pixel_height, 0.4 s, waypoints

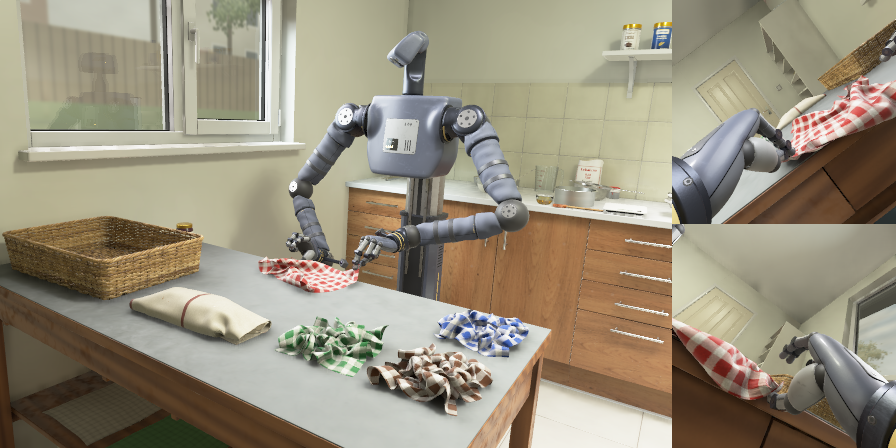R -120 437 1572, -51 18 -84, -9 -98 -15, 56, tips 15 11 124, 23 82 125, 6 82 125, -10 40 66, -21 39 60. L 78 424 1434, -53 71 -45, 54 70 46, 0, tips 12 -45 122, 22 -42 123, 7 -53 128, -10 -43 56, -22 -42 51. Base. Camera 463, 1 21 98, 100 -4 0

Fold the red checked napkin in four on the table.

R292253028500500500493t500506500i500495500m500495500l500500500 L356265039500500500501t509467480i495513492m496524484r500500500l500500500 B500500500
